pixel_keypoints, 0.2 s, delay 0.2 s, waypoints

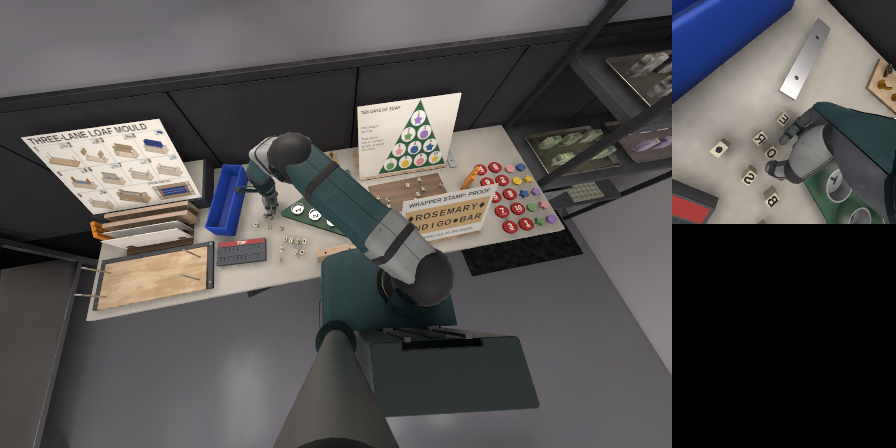R -270 -44 955, 1 87 49, 4 -49 87, 18, tips 15 23 124, 16 68 124, 7 43 71. Base. Head -3 68. Camera 893, 0 -37 -93

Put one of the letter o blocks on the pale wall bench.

R431440485434485479437477491t500500500i498513502m500500502 B500500500
